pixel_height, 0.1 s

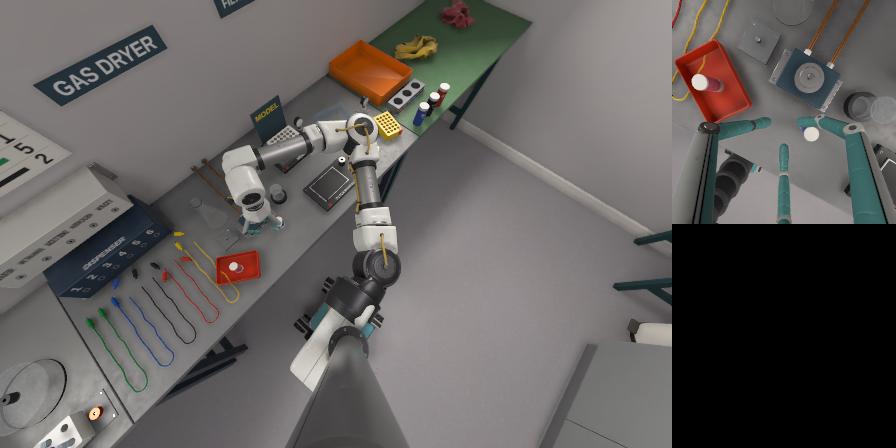R -264 780 289, -13 99 1, 68 9 73, 44, tips 0 -29 199, 24 14 198, -24 14 199. Camera 892, 0 93 36, 100 0 0

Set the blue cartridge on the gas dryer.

R273217102499500487508t500497501i504502501m496502501
